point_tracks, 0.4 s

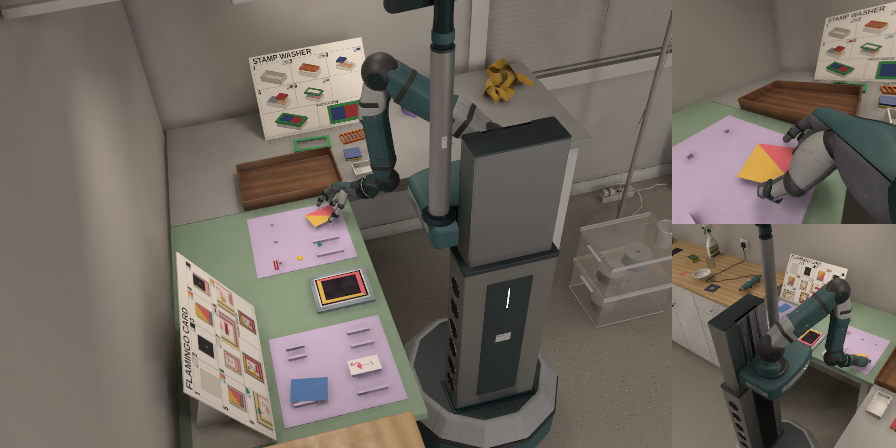R -33 -42 2052, -60 76 25, -44 -57 69, 47, tips 15 4 125, 15 89 126, 6 44 74. Base. Camera 1360, -9 -74 -67
0: (347.5, 179.7, 2.023)
1: (329.1, 215.6, 2.029)
2: (319.8, 203.6, 2.076)
3: (0.015, 0.004, 0.125)
4: (0.015, 0.089, 0.126)
5: (0.006, 0.044, 0.074)
base: (0.000, 0.000, 0.000)

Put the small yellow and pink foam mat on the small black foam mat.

0: (347.5, 181.1, 2.027)
1: (329.2, 216.9, 2.033)
2: (319.9, 204.9, 2.080)
3: (0.015, 0.005, 0.125)
